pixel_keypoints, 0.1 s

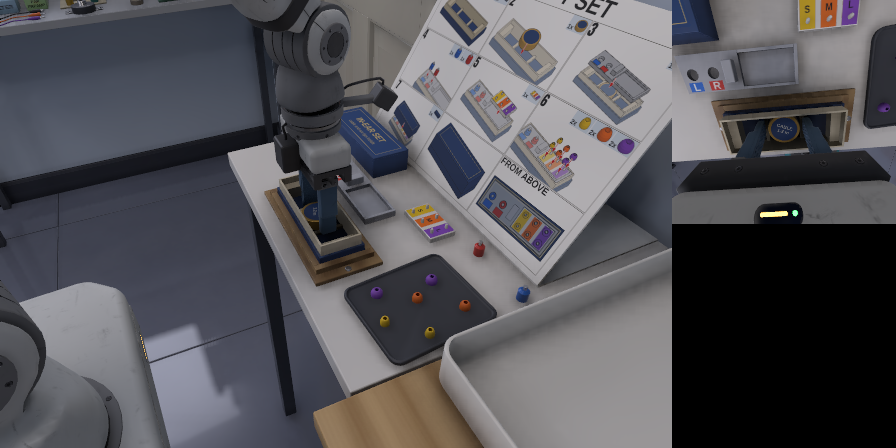R -23 -19 637, 3 77 64, 40 58 -71, 52. Camera 417, -2 -77 -64

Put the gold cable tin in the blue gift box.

R477354499471454502493502496
